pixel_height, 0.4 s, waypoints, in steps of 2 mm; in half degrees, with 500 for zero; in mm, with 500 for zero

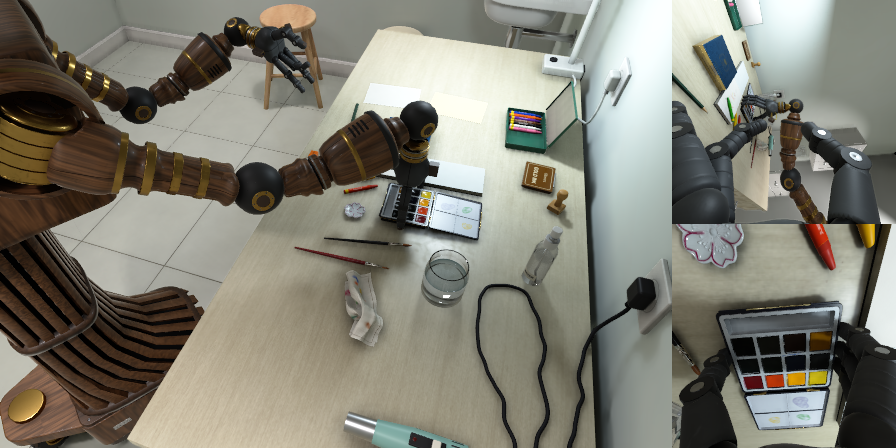R 161 757 752, 1 100 2, 28 -2 96, 115, tips 0 -69 145, 23 65 146, 0 64 147, -23 64 147. L -90 571 1109, 81 -1 -58, -11 -98 -14, 39, tips 0 29 145, 23 -103 129, 0 -28 146, -23 -101 131. Camera 1599, -1 74 67, 100 1 0

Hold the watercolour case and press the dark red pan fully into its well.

R406202421500500500485t500510503i500496501m500493502r500495501 L302054514500500500499t500500500i500500500m500500500r500498498
